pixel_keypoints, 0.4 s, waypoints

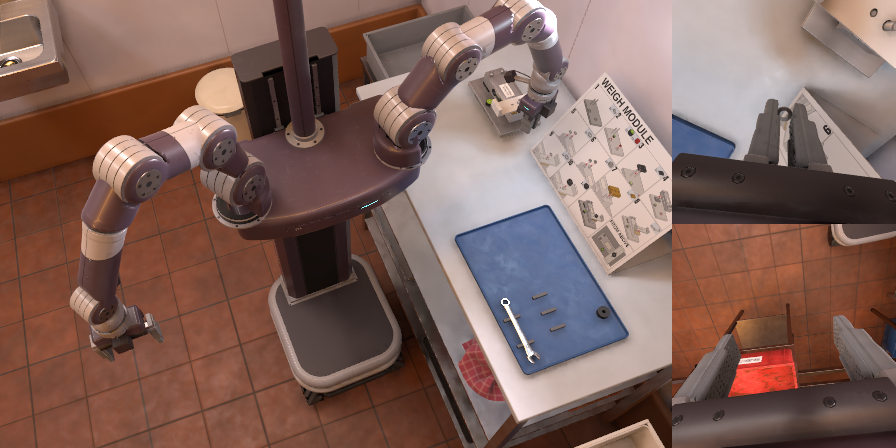R -420 251 1322, 4 50 87, 93 -34 15, 94. L 516 -264 1699, 3 51 86, 75 -58 32, 14. Base. Camera 1496, -4 -50 -87

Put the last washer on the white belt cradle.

R279646500272693500325663500 L696257524689301522683308524 B500500500
